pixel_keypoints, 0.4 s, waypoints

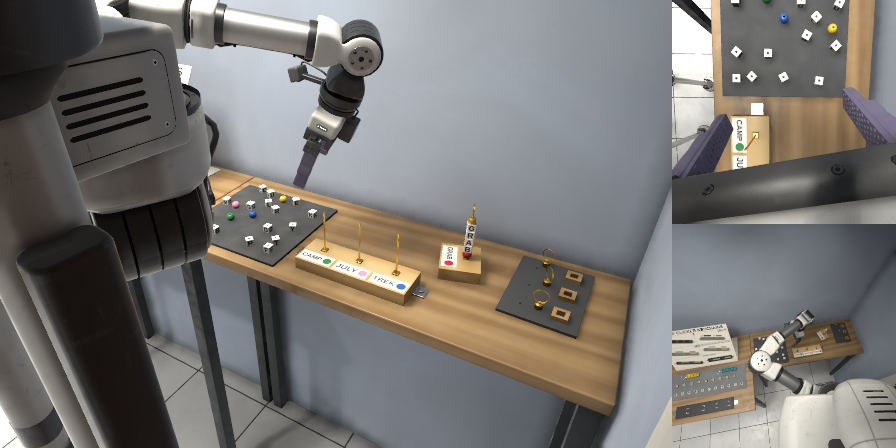R -41 -109 872, -34 68 65, 30 -57 76, 110. Base. Camera 1323, -1 -85 -52

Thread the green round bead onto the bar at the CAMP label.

R460334527434430559470403506
